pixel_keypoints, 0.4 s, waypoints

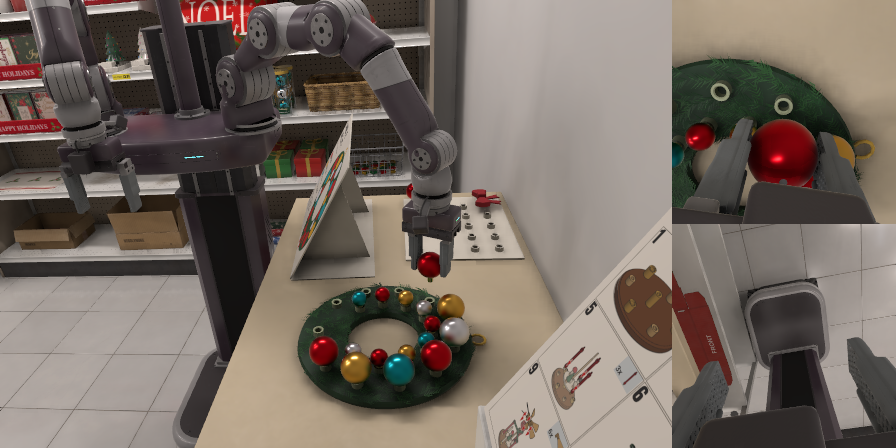R -427 -37 917, 8 88 46, -99 3 11, 94. L 179 77 922, 8 88 46, 84 19 -50, 48. Base. Camera 616, -8 -88 -46

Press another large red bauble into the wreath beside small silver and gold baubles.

R253378500302467500245471500 L594492513607581515580569510 B500500500
